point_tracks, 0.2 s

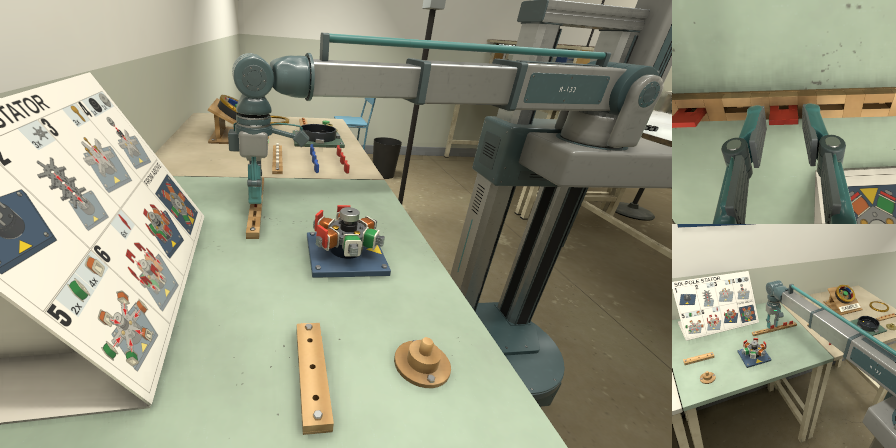R -168 -65 765, -8 88 47, 14 48 -87, 31. Camera 1204, 7 -88 -47
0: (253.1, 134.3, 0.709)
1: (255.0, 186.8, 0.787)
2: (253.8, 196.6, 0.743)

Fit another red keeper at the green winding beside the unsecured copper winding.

0: (253.1, 134.2, 0.709)
1: (254.6, 189.6, 0.774)
2: (254.2, 193.5, 0.756)
